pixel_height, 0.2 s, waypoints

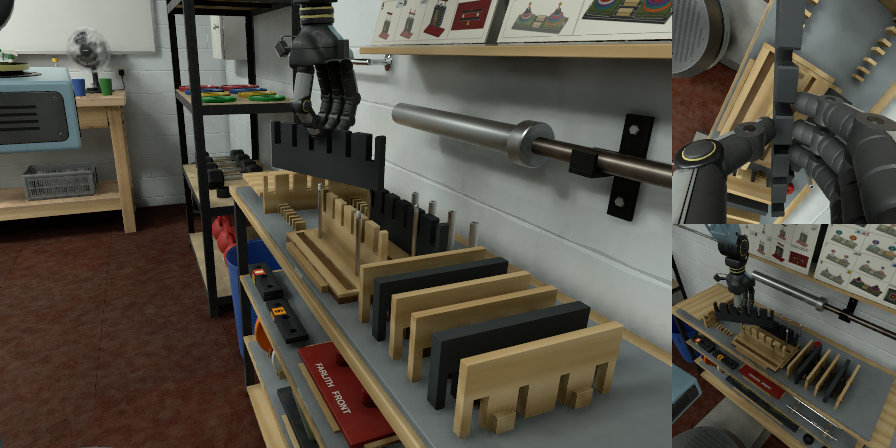R -23 131 938, 6 100 6, 66 -8 75, 12, tips 0 -19 175, 30 17 177, 0 16 177, -30 16 178. Camera 389, 0 33 94, 100 -1 0

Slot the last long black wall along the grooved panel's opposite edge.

R322127258499519500489t500527486i500485494m500485494r500485494
